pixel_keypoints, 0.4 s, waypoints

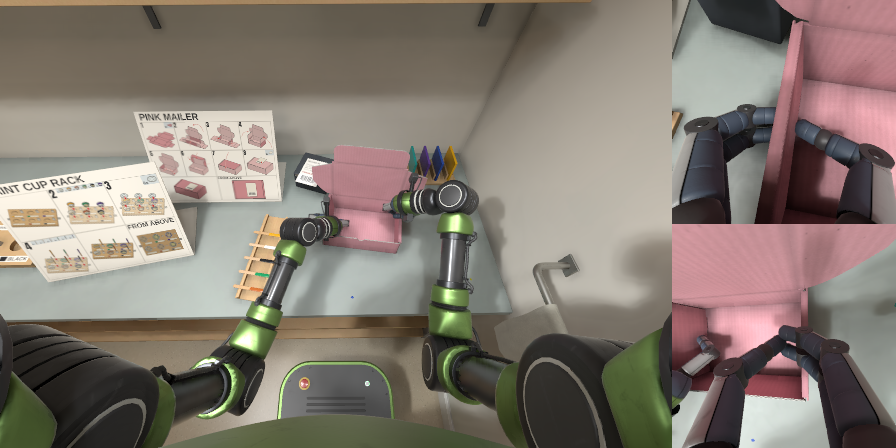R 179 -37 834, -9 13 99, 99 14 8, 0, tips 0 -6 144, 12 3 146, -12 3 146. L -28 -15 929, -2 -18 98, 100 7 3, 15, tips 0 19 128, 12 -12 130, -12 -13 130. Base. Head 0 58. Camera 800, 0 -53 -85

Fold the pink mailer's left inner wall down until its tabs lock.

R572469500t500502499i500499500m500499500 L489501501495491500488490501t500499500i500501500m500500500 B500500500
